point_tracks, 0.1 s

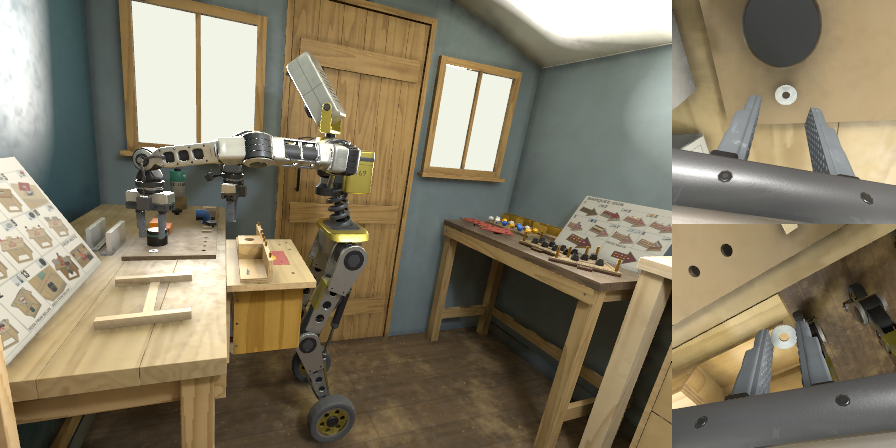R -360 -23 1125, -9 97 24, -6 -25 97, 22. L -523 27 924, -10 96 25, 99 8 8, 42. Base. Camera 1251, 10 -96 -25
0: (231.7, 181.9, 1.096)
1: (229.6, 217.8, 1.104)
2: (232.7, 215.0, 1.146)
10: (149.4, 190.8, 0.894)
11: (162.4, 233.4, 0.926)
12: (140.0, 231.7, 0.921)
base: (0.000, 0.000, 0.000)

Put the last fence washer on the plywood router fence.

0: (239.8, 185.1, 1.080)
1: (238.4, 220.8, 1.099)
2: (239.7, 219.4, 1.118)
10: (150.5, 199.2, 0.899)
11: (163.4, 241.3, 0.931)
12: (141.0, 239.6, 0.926)
